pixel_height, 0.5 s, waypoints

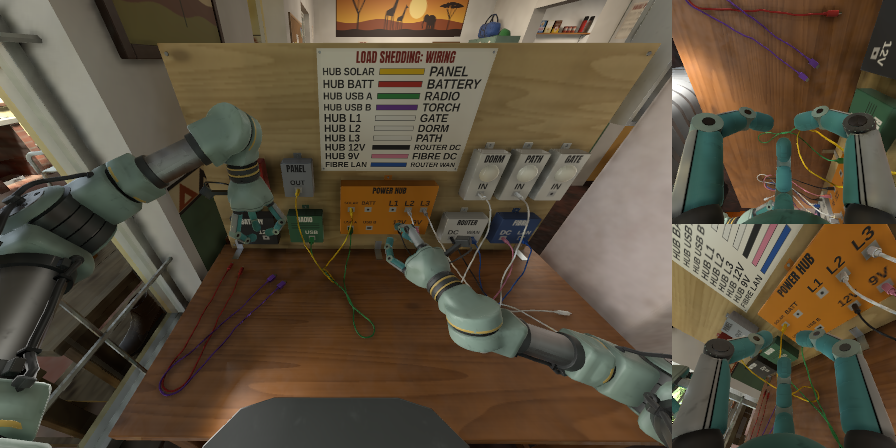R 157 351 431, -31 0 95, 16 99 6, 32, tips 0 -24 147, 21 12 147, -21 12 146. L -183 340 420, 0 100 0, -50 0 87, 26, tips 0 21 133, 18 -11 132, -18 -11 132. Base. Head 0 36. Camera 608, 0 59 81, 100 0 0

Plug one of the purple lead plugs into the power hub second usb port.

R372225258500500500501t500499500i500500500m500500501 L263244208500476500510t500504499i504498500m496498500 B500500500
